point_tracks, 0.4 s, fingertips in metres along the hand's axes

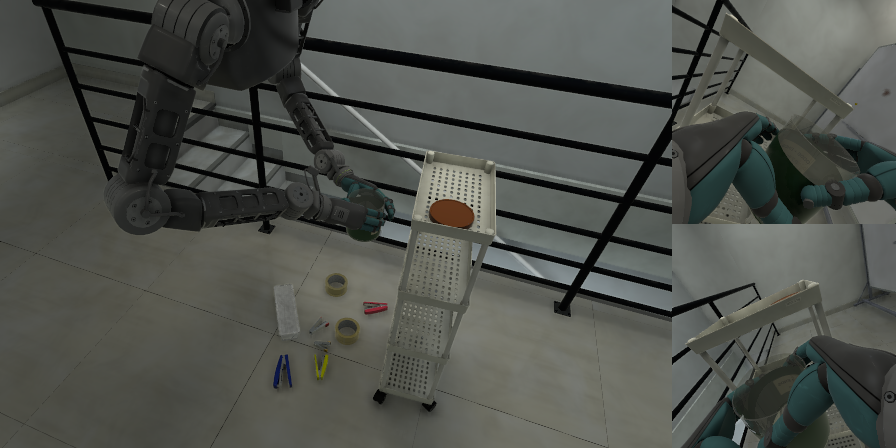R 78 -37 1162, 44 -5 90, 84 38 -39, 93, tips 14 -10 124, 21 98 125, 4 98 125, -13 95 122. L 82 -25 1198, -1 88 -47, -100 0 2, 96, tips 15 24 116, 21 -118 117, 4 -119 117, -13 -120 114. Base. Camera 1491, 3 -75 -66
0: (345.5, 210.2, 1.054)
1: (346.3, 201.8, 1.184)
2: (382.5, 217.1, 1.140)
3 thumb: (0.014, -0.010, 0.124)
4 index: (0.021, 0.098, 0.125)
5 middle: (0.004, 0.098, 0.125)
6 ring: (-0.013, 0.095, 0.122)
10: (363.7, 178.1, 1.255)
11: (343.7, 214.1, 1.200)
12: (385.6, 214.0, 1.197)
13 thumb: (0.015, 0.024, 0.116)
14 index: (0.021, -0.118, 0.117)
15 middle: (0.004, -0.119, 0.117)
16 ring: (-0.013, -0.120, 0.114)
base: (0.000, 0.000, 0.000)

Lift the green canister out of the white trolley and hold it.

0: (345.4, 210.1, 1.054)
1: (348.4, 202.7, 1.181)
2: (380.0, 216.0, 1.142)
3 thumb: (0.014, 0.015, 0.128)
4 index: (0.020, 0.079, 0.127)
5 middle: (0.004, 0.086, 0.125)
6 ring: (-0.012, 0.092, 0.122)
10: (363.5, 180.4, 1.245)
11: (343.4, 216.9, 1.190)
12: (385.6, 216.8, 1.187)
13 thumb: (0.015, 0.025, 0.116)
